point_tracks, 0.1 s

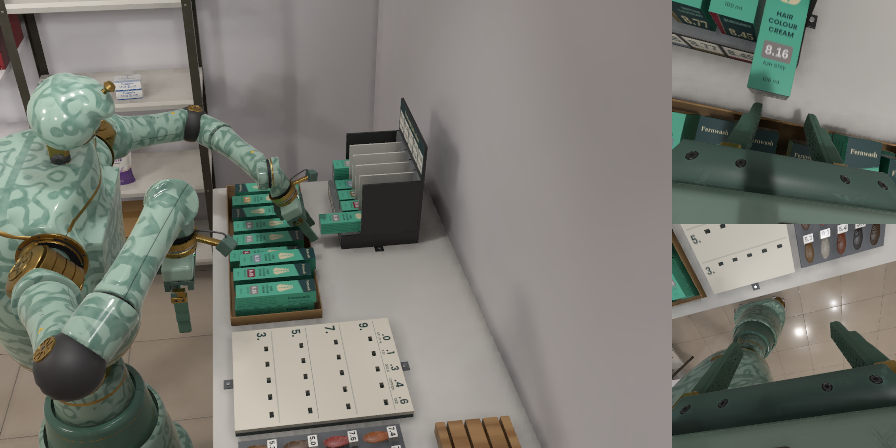R -261 135 1213, -1 80 60, 13 59 -80, 110. L -65 14 1809, 48 65 58, 15 60 -79, 54. Base. Camera 1140, 1 -80 -60
0: (176.9, 246.5, 1.141)
1: (186.9, 276.0, 1.265)
2: (183.7, 326.8, 1.161)
10: (286.1, 197.2, 1.739)
11: (311.8, 237.0, 1.780)
12: (308.4, 220.0, 1.838)
base: (0.000, 0.000, 0.000)

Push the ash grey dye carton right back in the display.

0: (176.9, 246.2, 1.142)
1: (186.9, 275.8, 1.265)
2: (183.7, 326.5, 1.161)
10: (297.8, 196.9, 1.739)
11: (323.2, 236.8, 1.780)
12: (319.5, 219.9, 1.838)
base: (0.000, 0.000, 0.001)
